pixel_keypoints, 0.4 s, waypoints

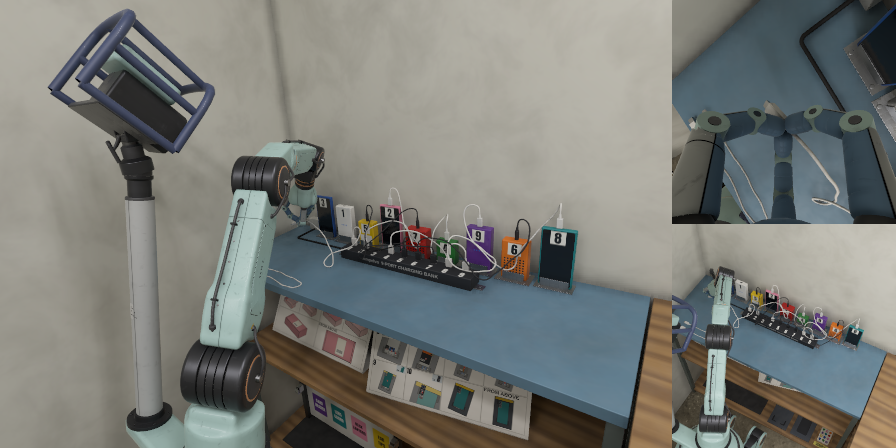R -125 -7 1287, -18 76 63, 95 31 -10, 2, tips 0 -8 131, 9 4 132, -9 4 132. Base. Camera 527, -11 -93 -34

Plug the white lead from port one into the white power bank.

R467432469471475479476474480t500500499i496498497m505498497 B500500500
